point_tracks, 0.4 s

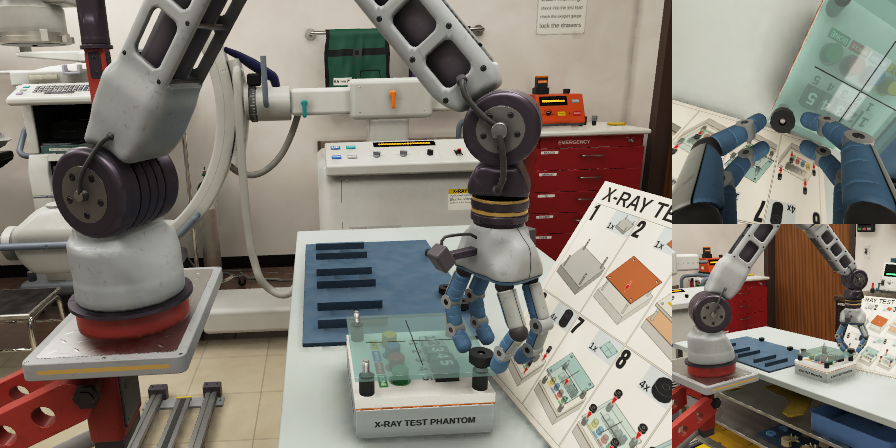R 181 141 627, 3 96 26, -49 -21 84, 37, tips 18 -27 146, 18 26 146, -18 26 146, -18 -26 146. Base. Camera 405, -3 -96 -26
0: (496.4, 246.2, 0.595)
1: (510.3, 355.7, 0.603)
2: (474.0, 335.8, 0.651)
3: (0.018, -0.027, 0.146)
4: (0.018, 0.026, 0.146)
5: (-0.018, 0.026, 0.146)
6: (-0.018, -0.026, 0.146)
base: (0.000, 0.000, 0.000)

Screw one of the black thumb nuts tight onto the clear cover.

0: (497.0, 247.1, 0.595)
1: (505.7, 353.7, 0.609)
2: (479.0, 339.1, 0.644)
3: (0.018, -0.018, 0.146)
4: (0.018, 0.018, 0.146)
5: (-0.018, 0.017, 0.146)
6: (-0.018, -0.017, 0.146)
